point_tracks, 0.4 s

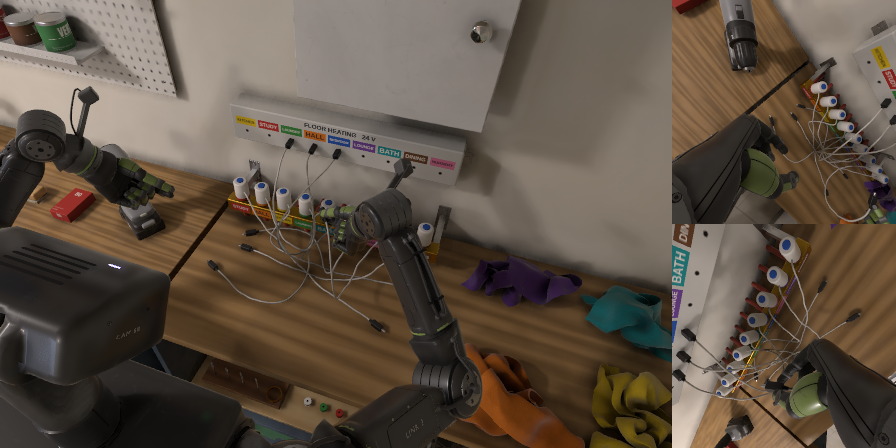R -15 -13 881, -75 -21 63, 46 52 72, 1, tips 14 35 124, 16 57 125, 7 45 63, -10 43 56, -22 42 51. L -328 -65 859, 89 36 28, 36 -17 -92, 15, tips 15 -26 125, 15 -69 125, 6 -43 74, -10 -40 66, -22 -39 60. Base. Camera 875, 1 -70 -72
0: (376.2, 229.5, 0.806)
1: (325.0, 213.6, 0.874)
2: (330.0, 219.2, 0.889)
3: (0.014, 0.035, 0.124)
4: (0.016, 0.057, 0.125)
5: (0.007, 0.045, 0.063)
6: (-0.010, 0.043, 0.056)
7: (-0.022, 0.042, 0.051)
10: (101.4, 164.8, 0.825)
11: (165.7, 187.4, 0.842)
12: (165.5, 191.7, 0.875)
13: (0.015, -0.026, 0.125)
14: (0.015, -0.069, 0.125)
15: (0.006, -0.043, 0.074)
16: (-0.010, -0.040, 0.066)
17: (-0.022, -0.039, 0.060)
base: (0.000, 0.000, 0.000)

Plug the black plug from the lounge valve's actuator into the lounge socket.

0: (382.6, 218.4, 0.864)
1: (346.0, 186.9, 0.935)
2: (347.7, 193.7, 0.949)
3: (0.019, 0.061, 0.112)
4: (0.021, 0.032, 0.112)
10: (101.5, 164.7, 0.825)
11: (165.7, 187.2, 0.843)
12: (165.5, 191.6, 0.876)
14: (0.015, -0.068, 0.125)
17: (-0.021, -0.039, 0.060)
